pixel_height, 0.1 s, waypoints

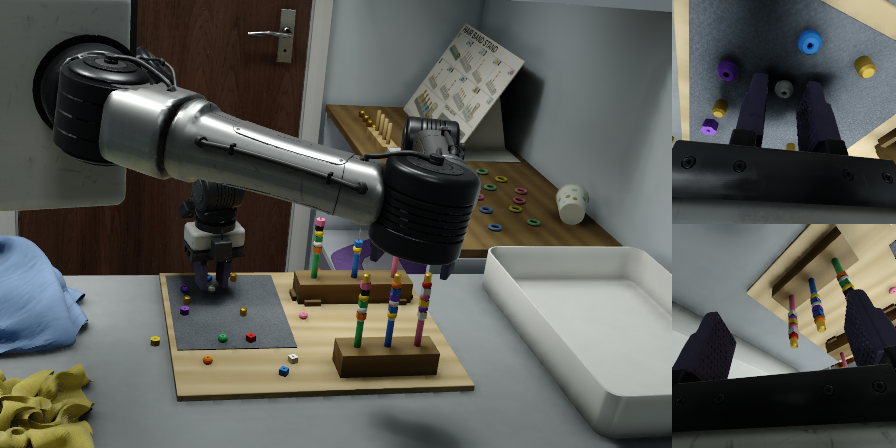R 176 584 1272, 0 100 0, -93 0 37, 94. L -134 791 1551, 0 100 0, 90 0 43, 28. Base. Camera 831, 4 39 92, 99 -11 0

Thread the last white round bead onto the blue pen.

R411257247 L210283029500500500500 B500500500
